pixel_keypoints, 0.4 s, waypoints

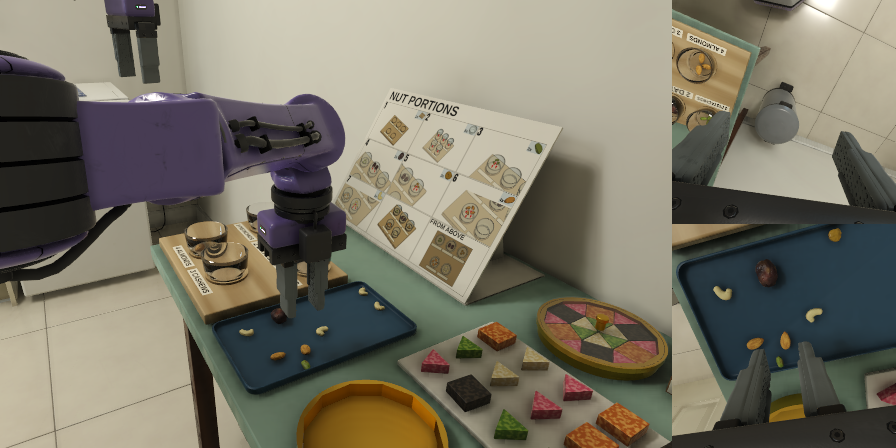R -42 97 604, -3 91 41, 88 -17 44, 28. L -353 -270 855, -3 91 41, -68 -31 66, 94. Base. Camera 413, 3 -91 -41

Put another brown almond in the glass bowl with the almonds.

R466486499449623498484610498 L293163501 B500500500
